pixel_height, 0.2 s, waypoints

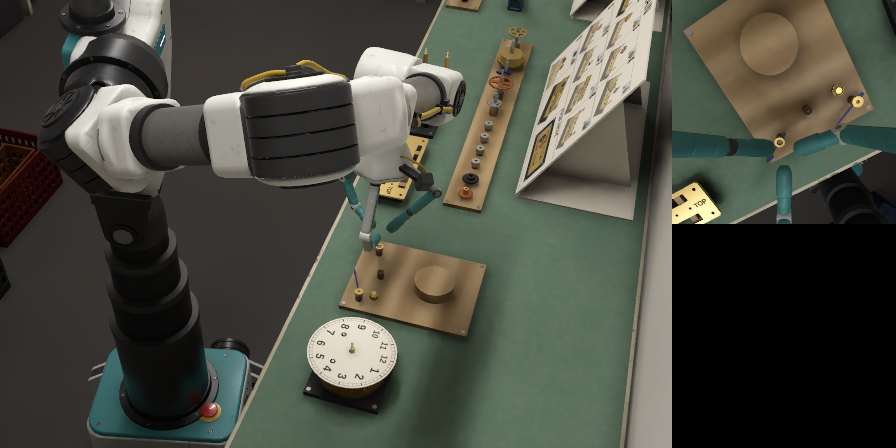R 68 944 977, 1 100 -1, -98 0 -20, 21, tips 0 -17 167, 15 8 167, -14 8 167. Camera 983, 0 68 73, 100 0 0

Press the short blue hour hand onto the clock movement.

R379245027500500500501t500500500i500500500m500500500
